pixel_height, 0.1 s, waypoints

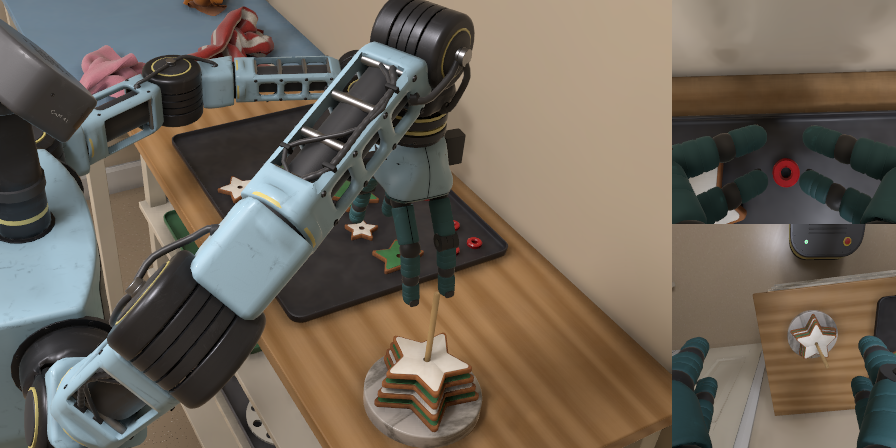R 84 542 672, 0 100 0, -37 0 93, 112, tips 19 -66 131, 19 66 131, -19 66 131, -19 -66 131. L 169 876 1350, 48 85 23, 43 0 -90, 22, tips 19 19 109, 19 -19 109, -19 -19 109, -19 19 109. Base. Camera 912, 2 61 79, 100 -4 0

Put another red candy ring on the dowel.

R399245370500500500500 L407166014500500500499t500500500i500500500m500500501r500500500 B500500500
